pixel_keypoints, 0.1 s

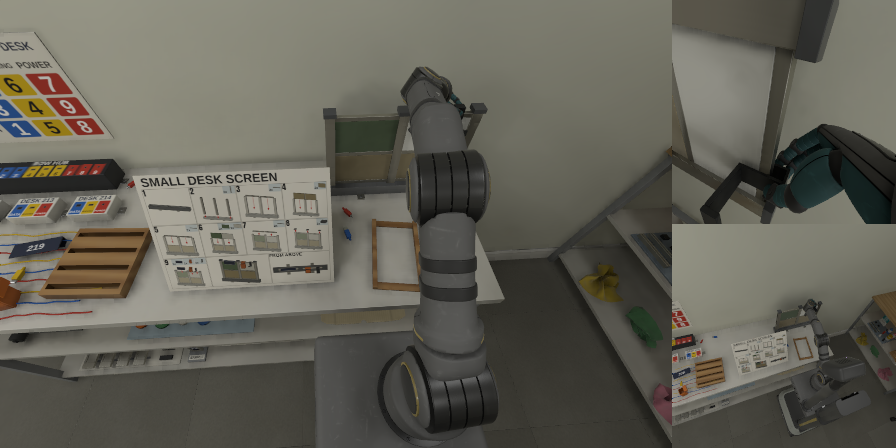R 309 -293 728, 83 28 48, -8 -80 60, 15, tips 12 24 104, 18 51 106, 3 51 105. Base. Camera 694, 0 -59 -81

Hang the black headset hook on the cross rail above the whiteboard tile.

R587295506619335515617328502t501509498i500495499m500497499 B500500500
